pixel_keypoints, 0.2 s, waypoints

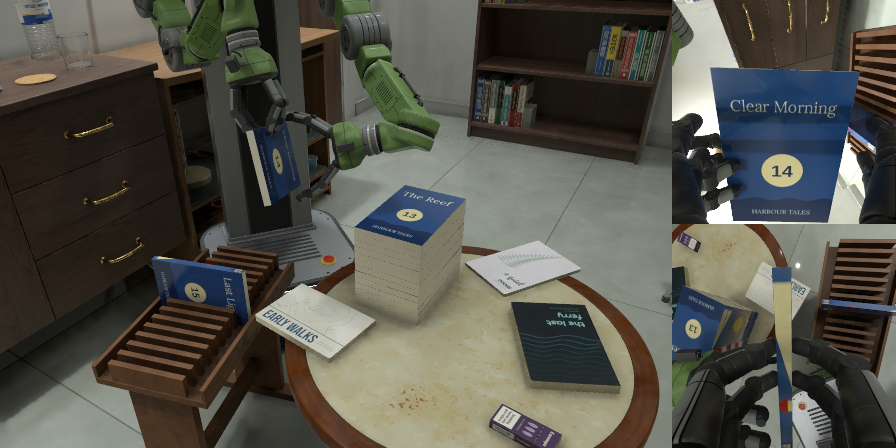R -135 -181 1054, 22 95 20, -96 17 24, 7, tips 18 -11 146, 18 12 146, -18 12 145, -18 -11 146. L -87 -137 1119, -96 17 24, 22 96 20, 126, tips 19 83 141, 18 -83 141, -18 -83 142, -18 82 141. Base. Camera 1150, -4 -87 -49

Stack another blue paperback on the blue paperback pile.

R413263500433355501424359499t500522487i500467480m500468481r500532481 L505384504458453503441348504t500499500i500501500m500501500r500500500 B500500500
